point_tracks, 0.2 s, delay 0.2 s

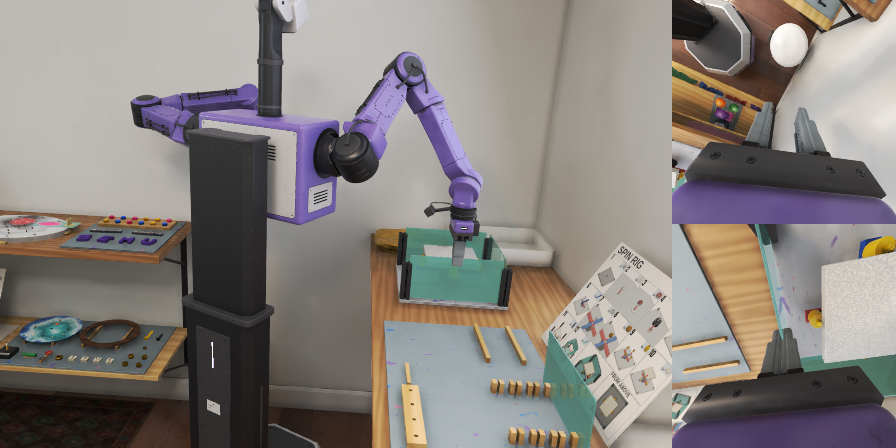R 331 101 1573, -5 96 29, 7 -29 96, 2. L -297 -224 1995, -5 96 29, -23 -29 93, 33. Base. Camera 666, 5 -96 -29
0: (461.2, 217.7, 1.538)
1: (456.9, 261.3, 1.562)
2: (455.8, 258.5, 1.583)
10: (249.3, 123.4, 1.960)
11: (248.4, 156.9, 2.020)
12: (249.8, 159.8, 1.970)
base: (0.000, 0.000, 0.000)

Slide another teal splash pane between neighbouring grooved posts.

0: (460.8, 219.6, 1.539)
1: (456.3, 263.0, 1.565)
2: (455.3, 260.4, 1.584)
10: (249.1, 123.4, 1.960)
11: (248.3, 156.9, 2.019)
12: (249.7, 159.8, 1.970)
